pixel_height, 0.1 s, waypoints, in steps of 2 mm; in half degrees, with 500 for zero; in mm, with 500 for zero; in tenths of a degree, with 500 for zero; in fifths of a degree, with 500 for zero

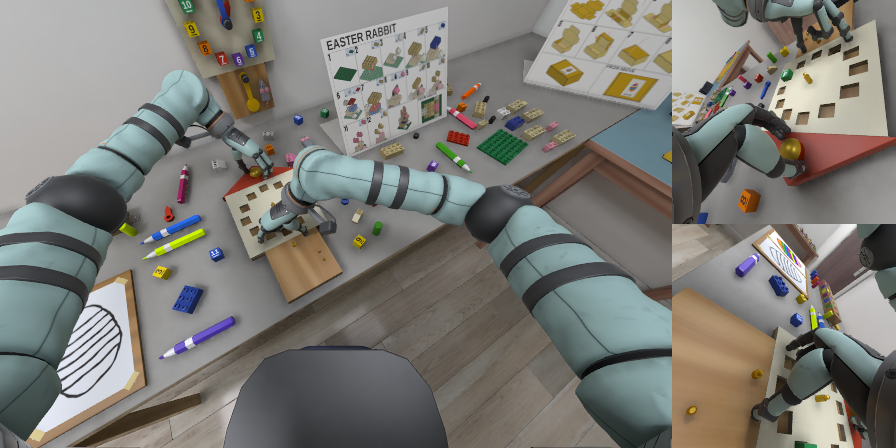R -120 451 226, -1 100 0, -98 -1 -18, 61, tips 13 -11 102, 13 88 104, 5 37 62. L -211 444 414, -1 100 -5, -97 0 23, 42, tips 13 -12 105, 20 -66 106, 5 -67 105. Base. Head 0 45. Camera 1236, 0 87 50, 100 0 0

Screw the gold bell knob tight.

R283238387500500500485t502506501i502486503m500499500 L255171395501430499501t500500500i500500500m500500500 B500500500 E499500
